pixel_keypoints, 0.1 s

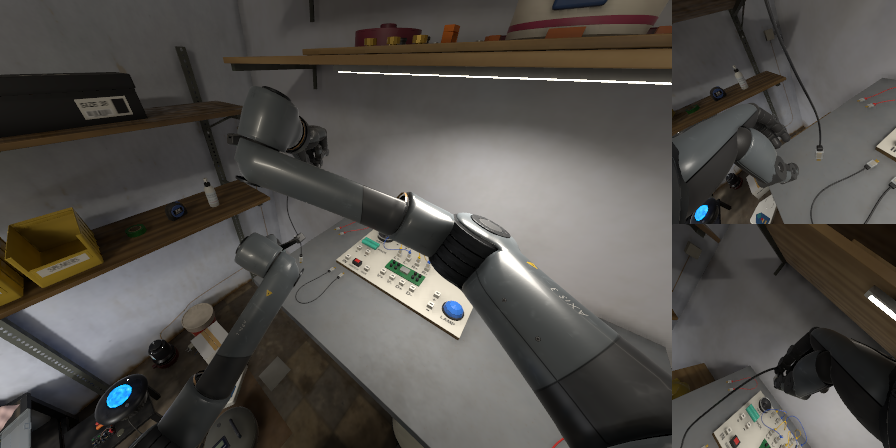R -56 -138 543, 16 54 83, 25 -83 49, 0, tips 17 39 124, 24 57 125, 6 47 123, -14 43 56. L -157 104 671, 25 58 78, 56 57 -60, 35, tips 17 -23 124, 26 -74 125, 6 -74 125, -13 -40 67. Base. Head 0 36. Camera 1470, 0 -81 -59

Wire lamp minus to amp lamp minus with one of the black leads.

R461346499t502510496i499489496m500498499r500500500 L436511509457555506449541498t500500500i500505500m500505500r500500500 B500500500
